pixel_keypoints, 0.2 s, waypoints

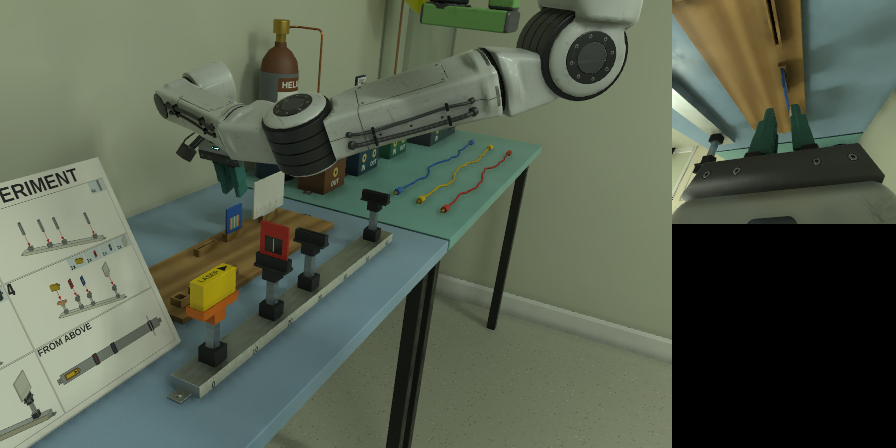R -205 -74 1249, 9 77 63, -88 -23 41, 22. Base. Camera 541, 8 -92 -37

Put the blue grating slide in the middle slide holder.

R386377509407455510390448510 B500500500
